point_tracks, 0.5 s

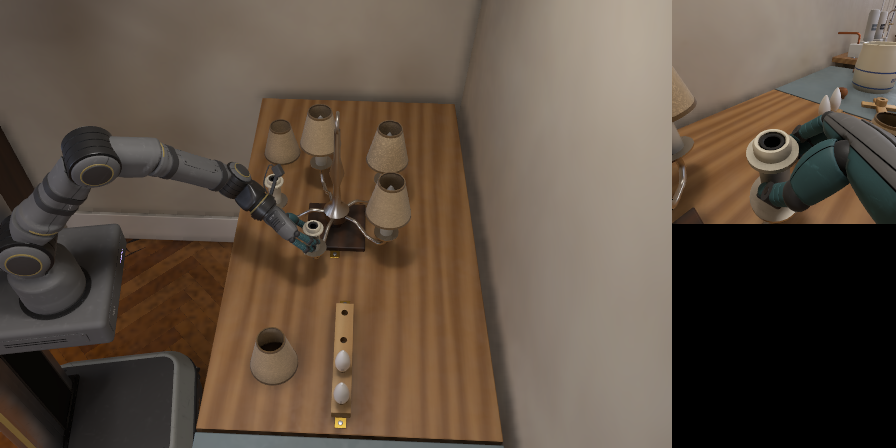R -54 29 1332, 68 29 67, 31 71 -63, 28, tips 13 17 104, 18 58 106, 3 58 105. Base. Camera 1165, 1 -65 -76
0: (271.3, 219.8, 1.251)
1: (308.1, 228.0, 1.347)
2: (314.2, 243.5, 1.317)
3: (0.013, 0.017, 0.104)
4: (0.018, 0.058, 0.106)
5: (0.003, 0.058, 0.105)
base: (0.000, 0.000, 0.000)

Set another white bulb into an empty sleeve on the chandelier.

0: (253.3, 213.9, 1.187)
1: (286.1, 220.4, 1.299)
2: (297.8, 245.5, 1.252)
3: (0.013, 0.004, 0.104)
4: (0.018, 0.074, 0.106)
5: (0.003, 0.073, 0.105)
